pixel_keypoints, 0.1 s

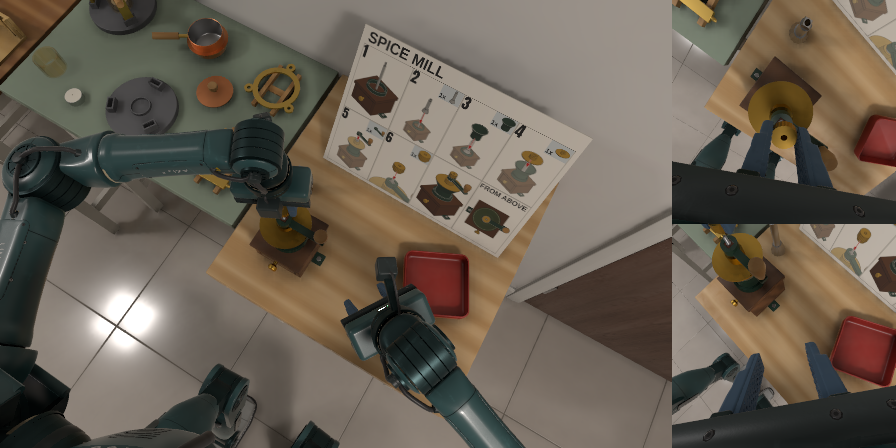R 48 115 716, -22 -15 96, 89 -43 14, 46. L -89 -26 774, 4 31 95, 100 7 -6, 25. Base. Camera 927, 0 -32 -95

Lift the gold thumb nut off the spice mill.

R556653500 L430400506461447502440446506 B500500500
